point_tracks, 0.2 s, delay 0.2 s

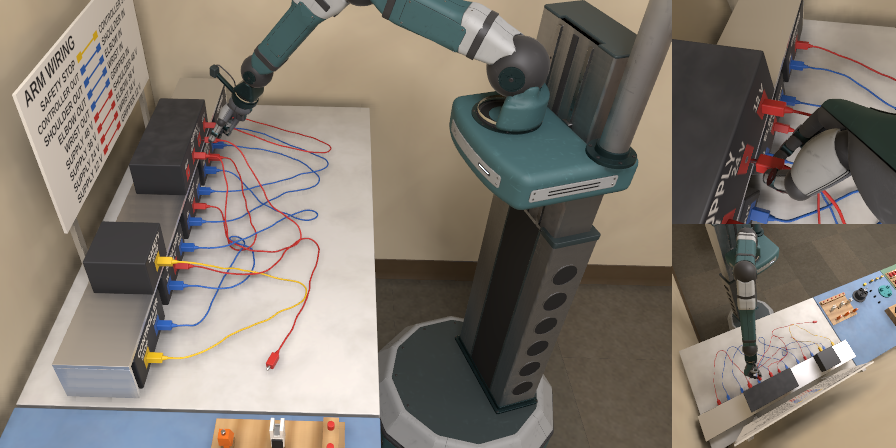R -310 -220 1565, -62 77 17, 10 -13 99, 4, tips 16 32 124, 16 57 125, 7 45 62. Base. Camera 1814, 1 -75 -66
0: (241.5, 99.5, 1.545)
1: (212.4, 137.1, 1.553)
2: (215.3, 137.1, 1.577)
3: (0.016, 0.032, 0.124)
4: (0.016, 0.057, 0.125)
5: (0.007, 0.045, 0.062)
base: (0.000, 0.000, 0.000)

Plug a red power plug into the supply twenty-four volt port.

0: (239.4, 99.4, 1.546)
1: (210.6, 137.0, 1.556)
2: (212.9, 137.0, 1.576)
3: (0.018, 0.047, 0.119)
4: (0.019, 0.043, 0.120)
